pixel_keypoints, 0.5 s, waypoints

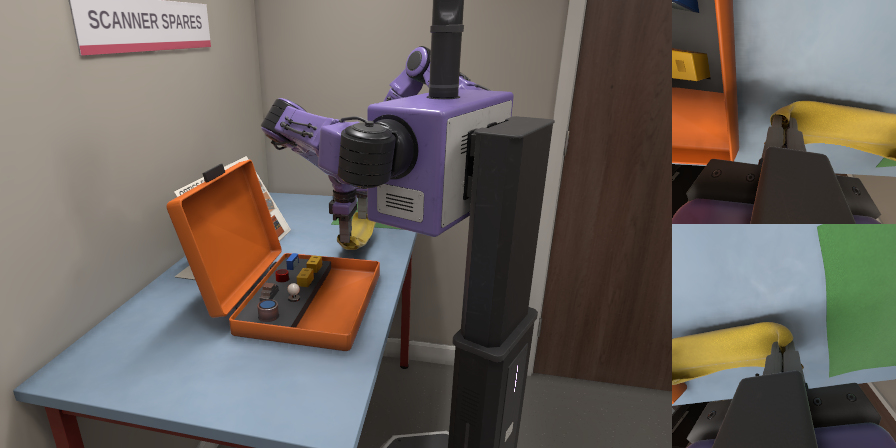R 92 -32 1676, 1 95 32, 30 -31 90, 6. L 30 40 1493, 4 91 41, 29 -40 87, 8. Base. Camera 1453, -2 -93 -36

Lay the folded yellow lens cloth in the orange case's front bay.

R513416451512473449515469456 L489446445491503444490507448 B500500499
